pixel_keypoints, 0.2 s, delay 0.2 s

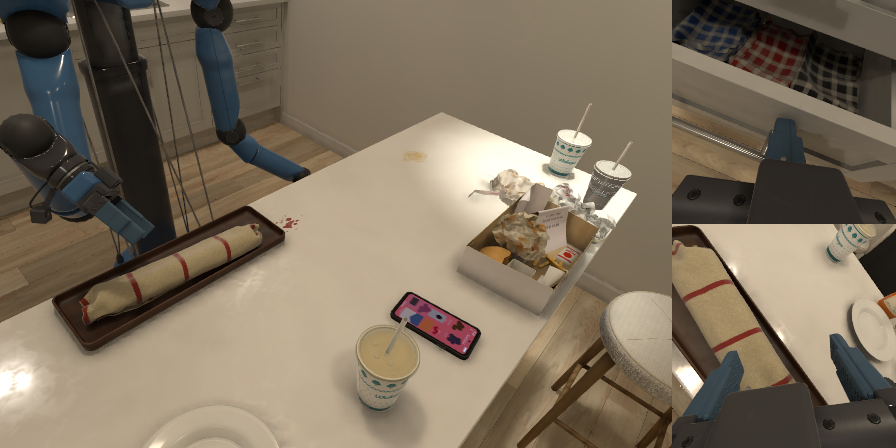R -340 12 751, 69 68 25, 26 8 -96, 94. L 16 -7 1645, 65 75 10, -49 51 -71, 0. Base. Camera 1560, 9 -77 -63

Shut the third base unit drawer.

R246437500 L487467493508504491510500491
